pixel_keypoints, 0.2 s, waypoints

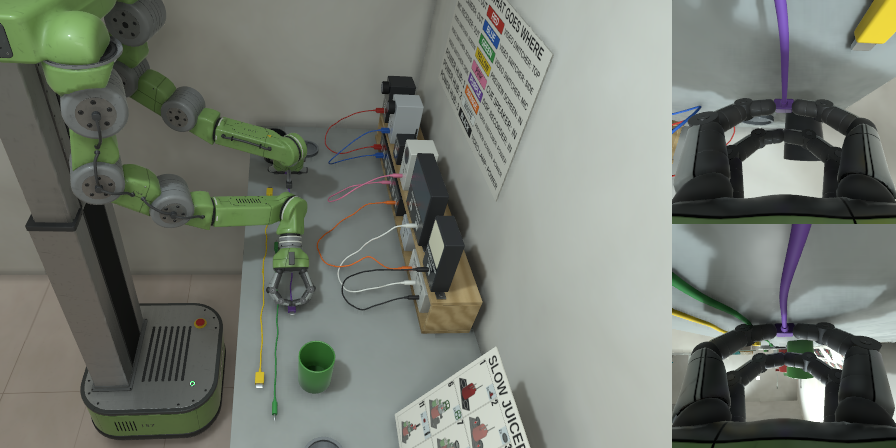R -112 210 1315, 3 99 -17, 99 -1 14, 15, tips 19 -14 130, 18 17 130, -18 6 131, -18 -5 131. L -158 -186 1696, -12 8 99, -99 -1 -12, 14, tips 19 15 130, 18 -16 130, -18 -6 130, -18 6 130. Base. Camera 1070, 9 -73 -68

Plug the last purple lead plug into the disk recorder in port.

R454551499451622500459621498t500508496i500487494m500485491r500514491 L452402499448413500454414498t500492496i501514493m500511493r500489493 B500500500
